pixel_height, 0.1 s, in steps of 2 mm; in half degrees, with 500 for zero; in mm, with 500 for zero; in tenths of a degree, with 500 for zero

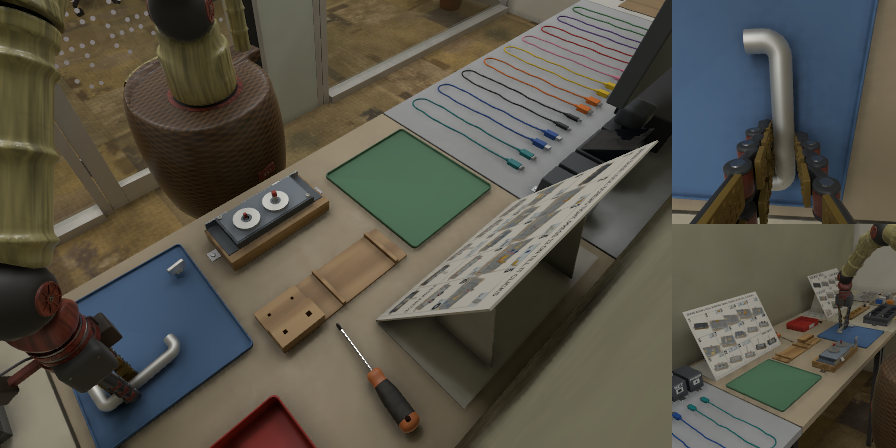R -332 634 198, 0 100 0, 73 0 -68, 18. Base. Camera 1479, -1 77 63, 100 1 0

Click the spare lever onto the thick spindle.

R121383430500500500491 B500500500
